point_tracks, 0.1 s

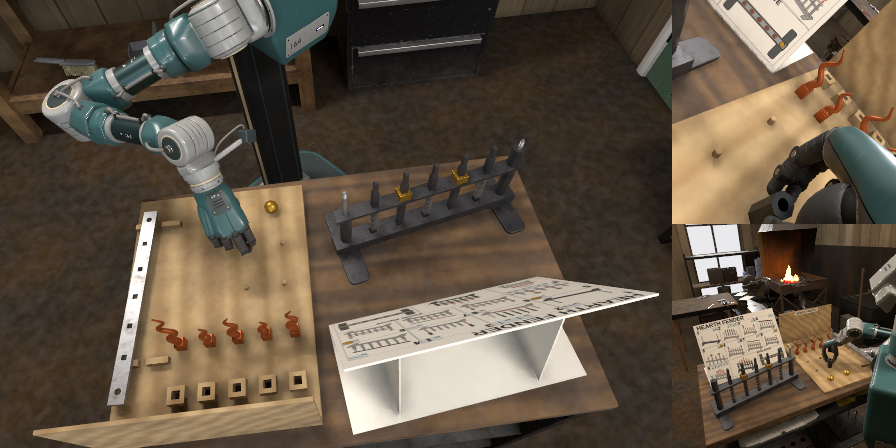R -186 29 892, 4 53 85, 48 73 -48, 15, tips 15 31 124, 24 61 125, 6 62 125, -10 40 64, -22 40 58. Base. Camera 823, -4 -53 -85
0: (226.6, 203.7, 0.790)
1: (238.2, 231.1, 0.901)
2: (244.9, 244.3, 0.884)
3: (0.015, 0.031, 0.124)
4: (0.024, 0.061, 0.125)
5: (0.006, 0.062, 0.125)
6: (-0.010, 0.040, 0.064)
7: (-0.022, 0.040, 0.058)
base: (0.000, 0.000, 0.000)

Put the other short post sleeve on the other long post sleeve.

0: (225.3, 200.5, 0.782)
1: (238.6, 231.4, 0.888)
2: (242.5, 239.0, 0.879)
3: (0.017, 0.048, 0.119)
4: (0.022, 0.051, 0.122)
5: (0.005, 0.054, 0.122)
6: (-0.010, 0.040, 0.061)
7: (-0.020, 0.040, 0.056)
